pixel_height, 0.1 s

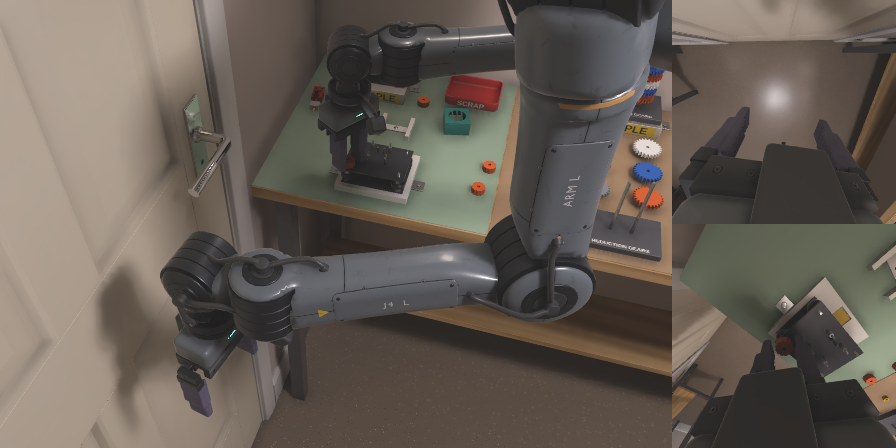R 21 787 910, 0 100 0, 78 0 62, 31. L -146 782 475, 0 100 0, 47 0 88, 94. Base. Camera 852, 0 72 69, 100 0 0

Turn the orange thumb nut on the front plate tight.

R347156066500441500500 L224373071
